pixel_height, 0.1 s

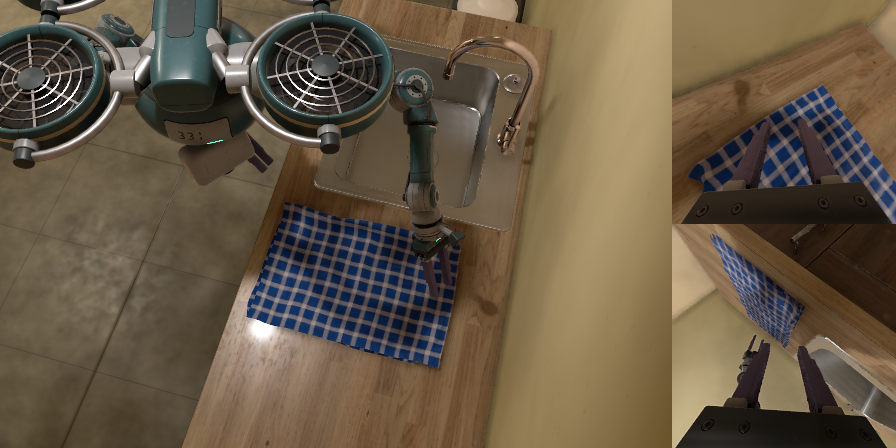R -172 1341 819, 70 48 -54, 20 60 78, 40. L 234 1377 522, 24 79 -56, -69 -26 -67, 40. Camera 1458, 0 90 44, 100 0 0

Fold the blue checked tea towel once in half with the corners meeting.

R264163116500500500500 L432303068502507484500
